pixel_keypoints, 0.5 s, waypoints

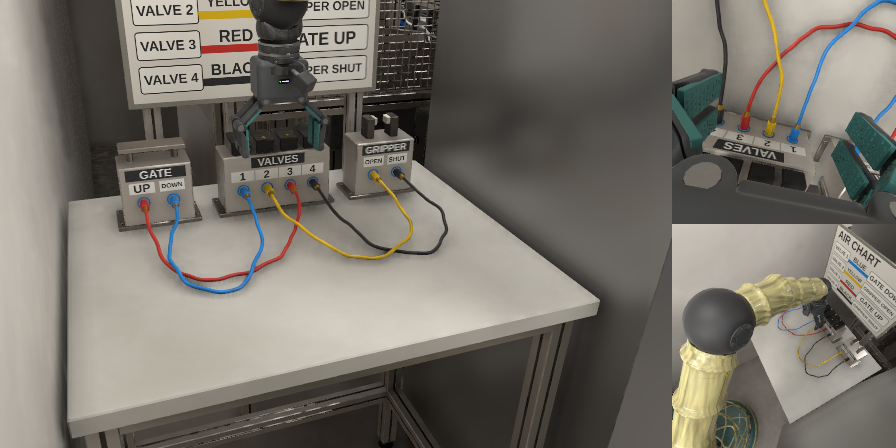R -91 -122 1013, -3 89 45, -94 13 -32, 110. Base. Camera 511, 3 -89 -45

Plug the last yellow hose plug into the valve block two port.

R451235428493349434408360430 B500500500
